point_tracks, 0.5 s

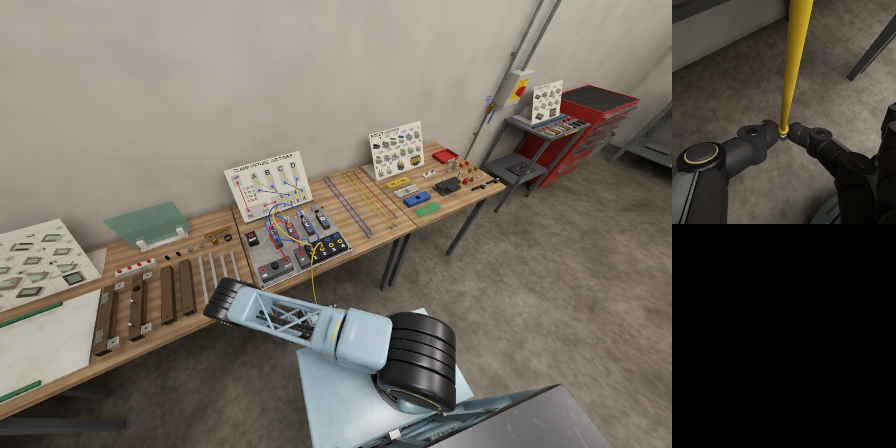R -112 466 1286, 19 -4 98, 97 15 -18, 5, tips 0 -16 175, 30 107 171, 0 13 177, -30 107 171. Base. Head -17 49. Camera 1835, 0 -66 -75
0: (308.8, 315.0, 1.168)
1: (313.1, 305.2, 1.288)
2: (317.3, 306.2, 1.284)
3: (0.000, -0.016, 0.175)
4: (0.030, 0.107, 0.171)
5: (0.000, 0.013, 0.177)
6: (-0.030, 0.107, 0.171)
base: (0.000, 0.000, 0.000)
head: (-0.301, 0.850)

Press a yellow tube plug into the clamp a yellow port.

0: (308.0, 316.8, 1.151)
1: (312.4, 306.4, 1.271)
2: (315.9, 307.1, 1.267)
3: (0.000, 0.007, 0.164)
4: (0.030, 0.108, 0.170)
5: (0.000, -0.022, 0.157)
6: (-0.030, 0.108, 0.169)
head: (-0.298, 0.850)
